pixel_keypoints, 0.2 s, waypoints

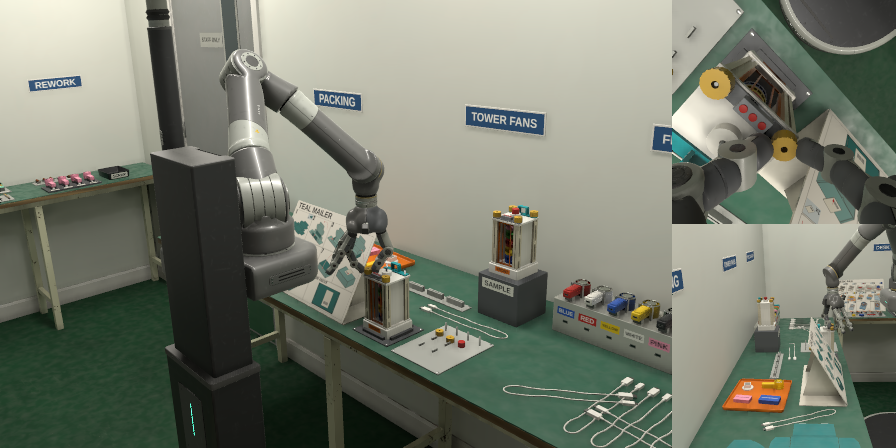R 89 115 1863, 4 95 31, -99 0 14, 16, tips 0 -21 176, 30 103 173, 0 19 177, -30 100 174. Base. Camera 881, -4 -95 -31

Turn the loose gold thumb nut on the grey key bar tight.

R530499500534561500526560499t500500500i500501500m500499500r500504498 B500500500
